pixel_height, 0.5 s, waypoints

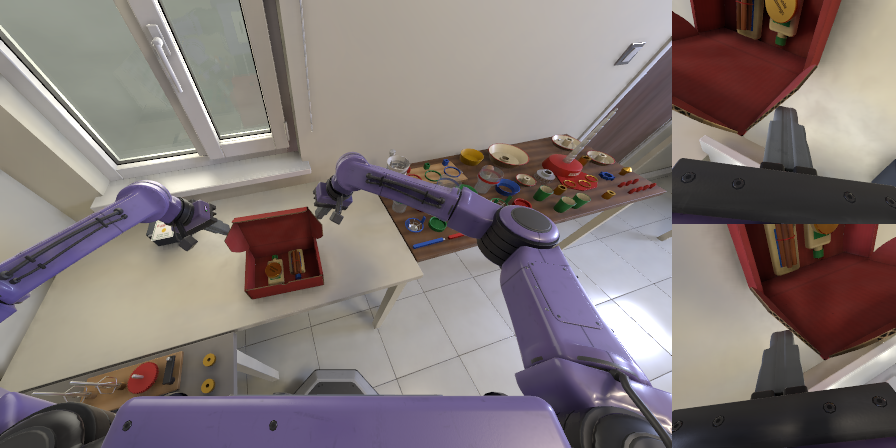R -51 517 452, -43 89 15, -89 -40 -20, 0. L -323 517 391, 33 89 32, -89 41 -20, 0. Base. Head 0 52. Camera 722, 0 78 62, 100 0 0

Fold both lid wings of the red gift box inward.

R312221199500501501500 L232234199500500500500 B500500500 E500500
